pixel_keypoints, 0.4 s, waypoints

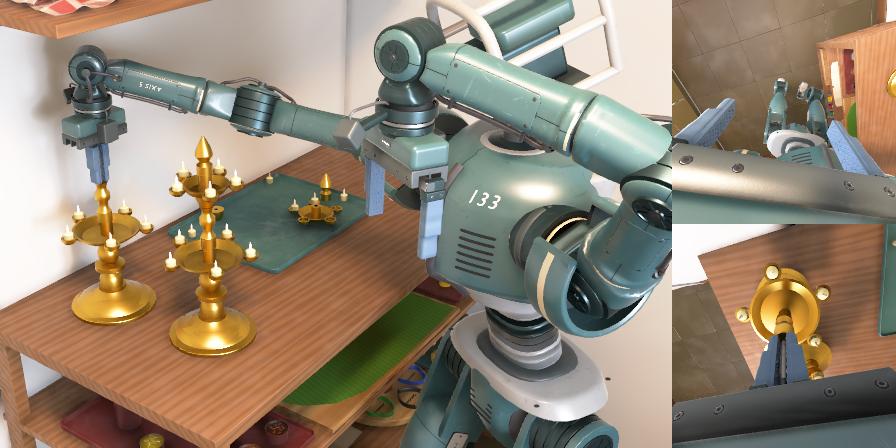R -437 -90 1597, -3 89 45, 57 -36 74, 7. L 75 1 1012, -2 89 45, -45 -41 79, 110. Base. Camera 921, 2 -89 -45

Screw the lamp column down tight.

R257335500259429502268423499 L567356501535468500591535500 B500500500
